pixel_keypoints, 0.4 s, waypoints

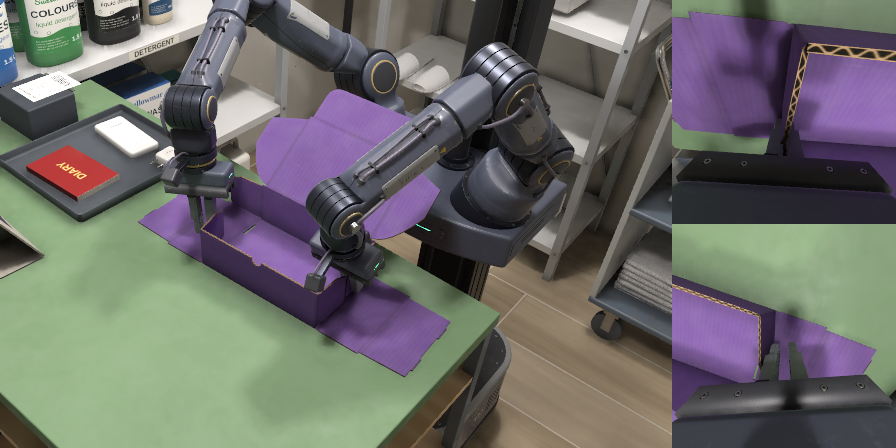R -228 3 1308, 2 84 54, -98 -10 19, 12. L 30 100 1254, 14 55 83, -82 -41 41, 3. Base. Camera 881, 8 -77 -63

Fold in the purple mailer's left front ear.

R387434478403527476386520484 L507537504511587503521594505 B500500500
